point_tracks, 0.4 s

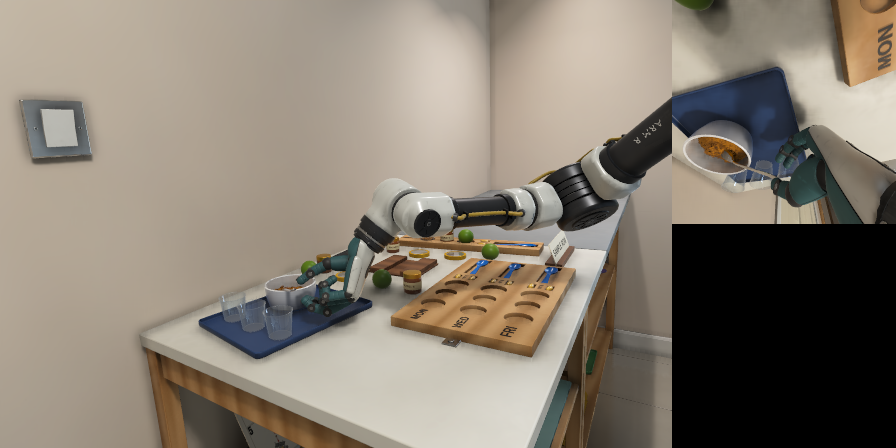R -52 116 745, -95 26 16, 26 97 -5, 20, tips 15 29 125, 24 64 125, 7 65 125, -10 40 66, -22 39 60. Base. Camera 316, -7 -98 -18
0: (371.1, 272.2, 0.725)
1: (303.1, 277.4, 0.746)
2: (308.9, 299.6, 0.744)
3: (0.015, 0.029, 0.125)
4: (0.024, 0.064, 0.125)
5: (0.007, 0.065, 0.125)
6: (-0.010, 0.040, 0.066)
7: (-0.022, 0.039, 0.060)
base: (0.000, 0.000, 0.000)

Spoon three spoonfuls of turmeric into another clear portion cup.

0: (372.8, 274.8, 0.730)
1: (304.7, 277.5, 0.749)
2: (309.2, 299.9, 0.744)
6: (-0.010, 0.040, 0.065)
7: (-0.022, 0.039, 0.059)
